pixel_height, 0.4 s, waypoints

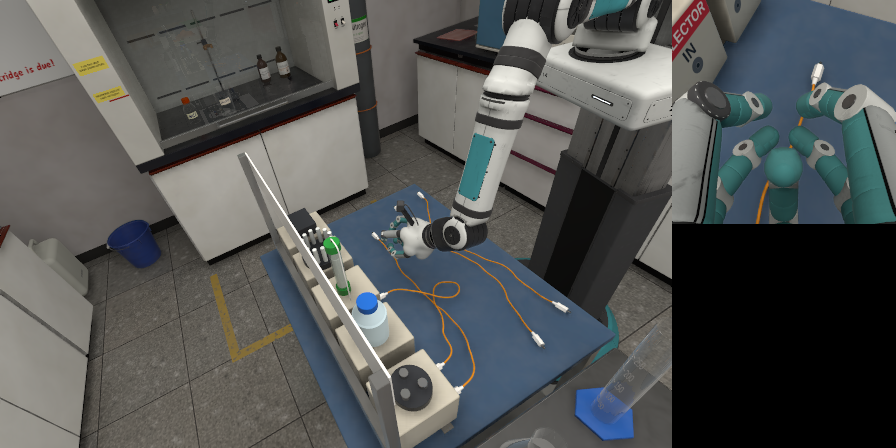R 39 682 669, -56 60 57, 78 62 10, 25, tips 0 -28 146, 27 -9 147, 7 10 147, 12 -17 93, -11 -4 147. Base. Camera 775, -12 66 75, 98 18 0

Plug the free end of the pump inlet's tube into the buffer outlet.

R384232069497530503501t500500500i500500500m500500500r500500500l500500500 B500500500
